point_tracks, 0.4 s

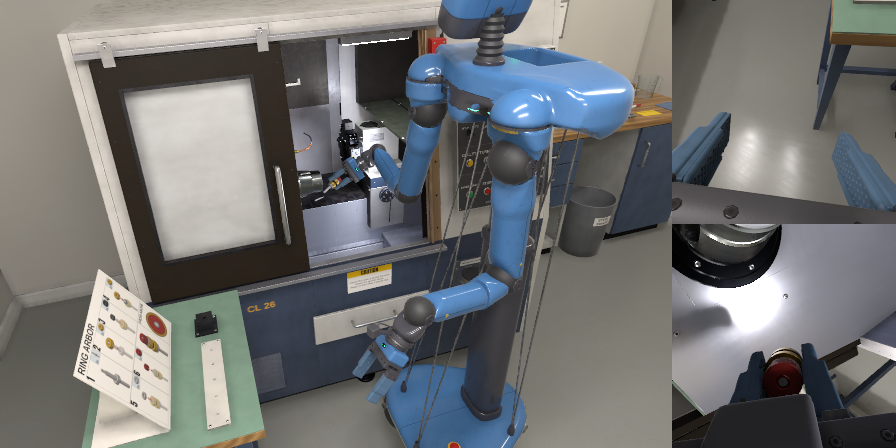R -8 -172 1988, -82 57 -1, 53 76 38, 33. L 74 395 1166, -57 82 9, -28 -29 92, 94. Base. Camera 1068, -5 -86 -52
0: (356.6, 165.7, 1.990)
1: (329.8, 177.0, 1.978)
2: (336.5, 187.0, 1.998)
10: (393.6, 344.6, 1.156)
11: (357.8, 369.9, 1.218)
12: (373.3, 397.8, 1.114)
base: (0.000, 0.000, 0.000)

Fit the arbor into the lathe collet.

0: (361.9, 158.3, 2.053)
1: (335.0, 165.2, 2.060)
2: (336.5, 169.6, 2.063)
10: (393.6, 344.6, 1.155)
11: (357.9, 370.0, 1.218)
12: (373.4, 397.9, 1.114)
